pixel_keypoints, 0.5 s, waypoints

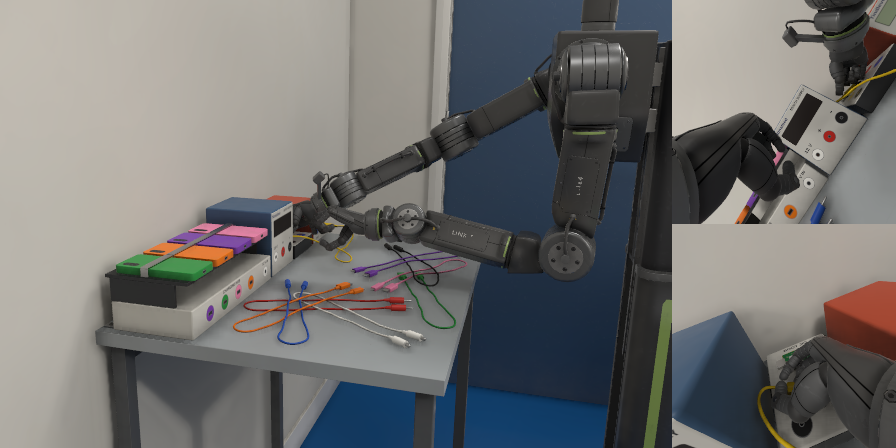R -146 21 1507, -59 67 -45, -66 -9 74, 0, tips 15 31 91, 16 46 92, 5 37 56, -8 35 50, -18 34 46. L -42 32 1328, -77 61 17, 57 79 -22, 7, tips 15 -26 91, 15 -53 92, 5 -36 62, -9 -34 56, -18 -33 50. Base. Camera 1255, 1 -97 -24

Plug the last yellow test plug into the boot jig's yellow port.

R468462500440513498433511502t500495500i499507500m500500506r500498503l500499503 L524468500483531500474512501t500501499i500500499m500500499r500500500l500500500 B500500500
